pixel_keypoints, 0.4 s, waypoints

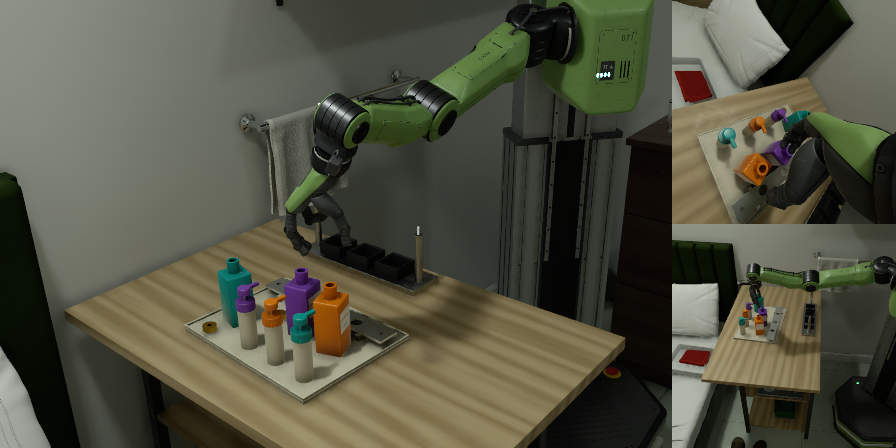R -19 31 1259, 35 84 41, -89 17 42, 62, tips 15 9 124, 24 85 126, 6 85 125, -10 40 66. Base. Camera 1505, -5 -92 -40

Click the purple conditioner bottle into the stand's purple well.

R451467557485560556446551562t500499500i500500500m500500500r500500501 B500500500
